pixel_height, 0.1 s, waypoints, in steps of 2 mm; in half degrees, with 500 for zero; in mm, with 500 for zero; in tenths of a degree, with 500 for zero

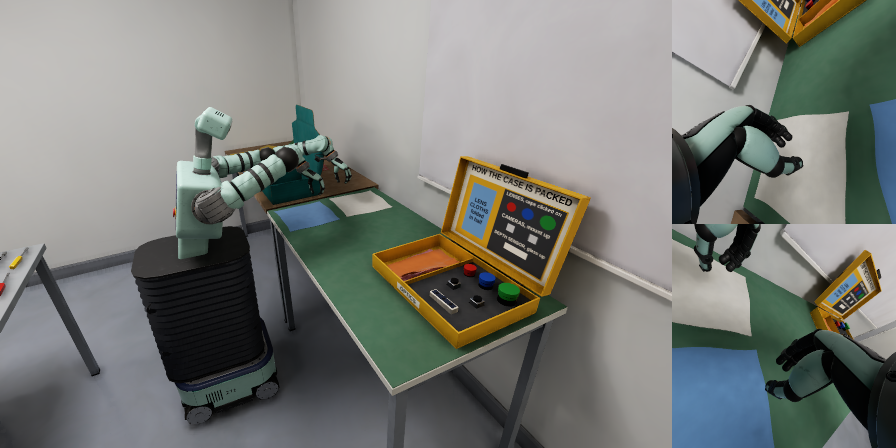R -117 616 1522, 0 100 0, 92 0 -39, 25, tips 13 21 104, 18 59 105, 4 58 105. L 5 614 1650, 1 100 1, -92 1 39, 26, tips 13 -20 105, 18 -58 106, 3 -59 105. Base. Camera 1556, -2 46 89, 100 4 0

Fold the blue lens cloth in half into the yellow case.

R315191470499499500499t500500500i500500500m500500500 L341180471500499501501t500500500i500500500m500500500 B495508505
